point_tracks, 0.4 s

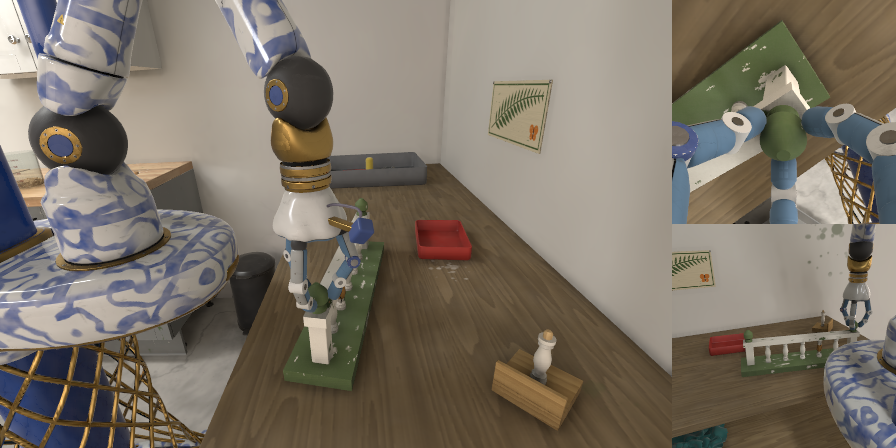R -27 93 455, 5 93 37, -98 13 -17, 28, tips 0 -22 147, 19 11 147, -19 11 147. Base. Camera 391, -6 -92 -38
0: (308.2, 207.6, 0.411)
1: (332.7, 288.3, 0.460)
2: (298.0, 293.9, 0.451)
3: (0.000, -0.022, 0.147)
4: (0.019, 0.011, 0.147)
5: (-0.019, 0.011, 0.147)
base: (0.000, 0.000, 0.000)

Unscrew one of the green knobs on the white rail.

0: (308.5, 208.6, 0.412)
1: (323.1, 287.1, 0.466)
2: (307.8, 296.7, 0.446)
3: (0.000, -0.012, 0.142)
4: (0.007, 0.004, 0.140)
5: (-0.006, 0.005, 0.140)
